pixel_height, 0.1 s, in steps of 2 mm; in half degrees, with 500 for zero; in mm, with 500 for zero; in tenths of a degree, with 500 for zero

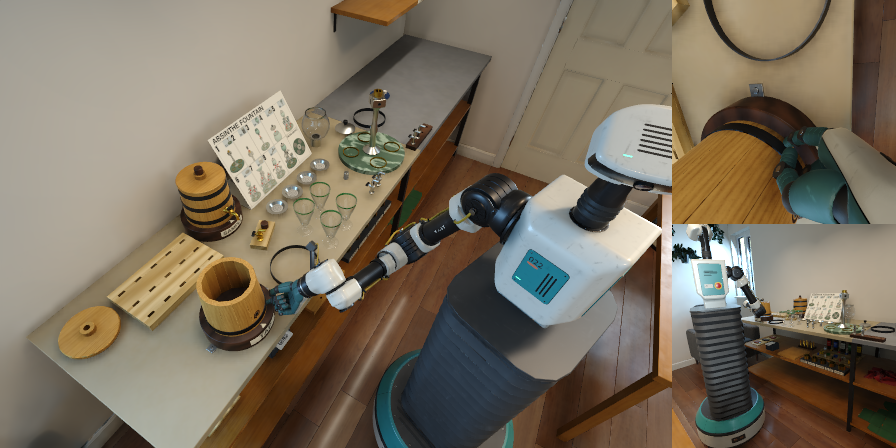R -180 937 566, -97 16 -17, 12 97 23, 0, tips 33 78 94, 29 113 120, 5 40 64, -10 37 58, -22 37 54. Base. Camera 1857, 2 74 68, 100 -3 0

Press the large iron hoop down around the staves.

R261298461499499501500t500501500i500494502m500500500r500500500l500500500 B500500500
